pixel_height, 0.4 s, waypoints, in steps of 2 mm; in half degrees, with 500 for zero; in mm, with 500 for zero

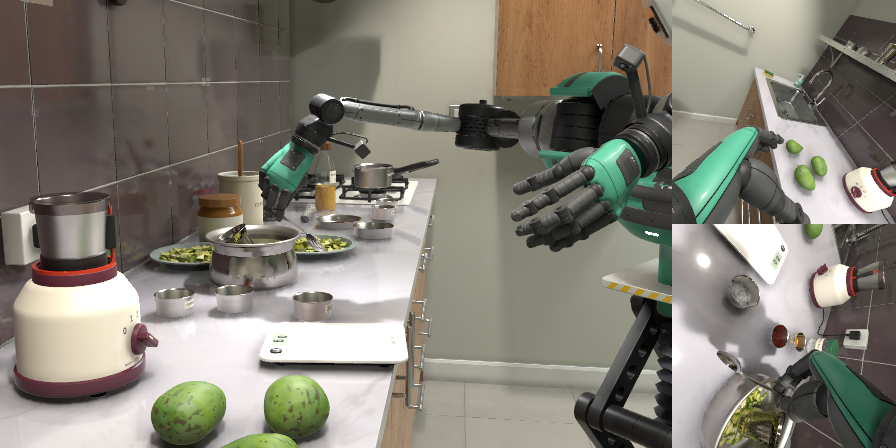R -113 257 1472, -30 82 49, -47 32 -82, 0, tips 15 41 124, 23 53 126, 6 53 125, -10 43 55, -22 42 51. L 216 141 871, -86 44 26, 21 -15 97, 96, tips 15 12 123, 21 -106 124, 4 -106 125, -13 -107 122, -28 -104 102. Camera 1318, 0 19 98, 100 0 0

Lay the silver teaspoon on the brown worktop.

R302261484481515455500t502515494i498492497m499493497r500500500l500500500 L523201588
